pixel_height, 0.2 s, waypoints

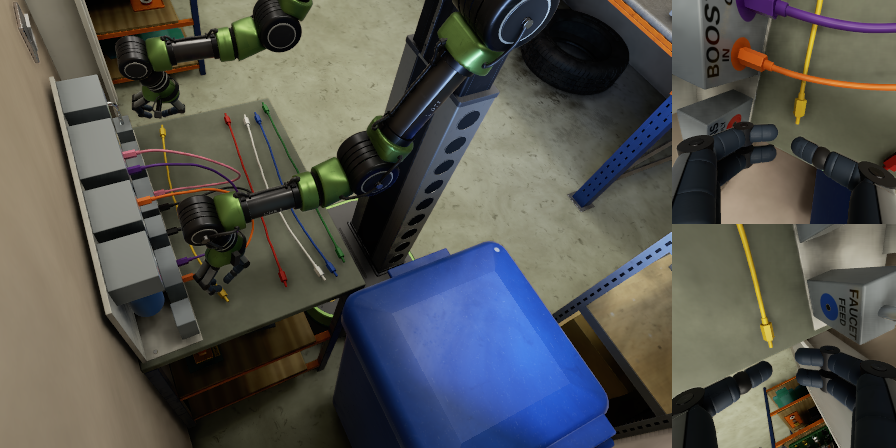R -366 1012 951, -30 94 15, -94 -26 -20, 22, tips 0 -20 130, 12 19 131, -12 19 131. L -126 1012 448, -12 94 -31, 75 29 60, 13, tips 0 16 129, 12 -14 131, -12 -14 131. Base. Camera 1084, 12 84 53, 99 -14 0

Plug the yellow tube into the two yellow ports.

R157120053502495493501t500500500i500500500m500500500 L219286054503506492510t500505500i500495500m500495500 B500500500
